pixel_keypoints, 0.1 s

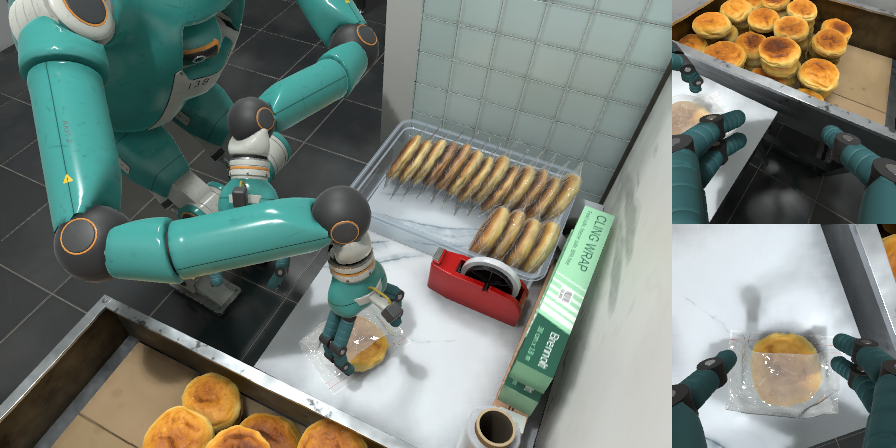R 49 170 779, 18 77 61, -75 51 -42, 88, tips 0 -53 145, 12 52 147, -12 52 147. L -135 80 792, -3 100 -1, -100 -3 5, 70, tips 0 44 146, 12 -43 147, -12 -43 147. Camera 1258, -2 -66 -75

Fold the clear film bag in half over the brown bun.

R518592518556644514506706520t500500500i500500500m500500500 L412459500382577500438580500t500500500i500500500m500500500
